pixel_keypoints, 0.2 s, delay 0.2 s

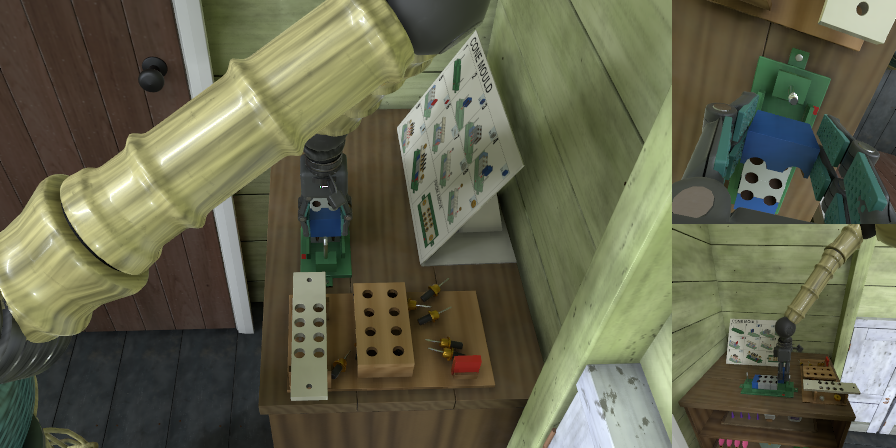R -20 -6 1248, 1 67 74, -100 3 -2, 57. Base. Camera 1852, 0 -67 -74

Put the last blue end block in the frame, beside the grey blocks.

R487428505507497504471497504 B500500500
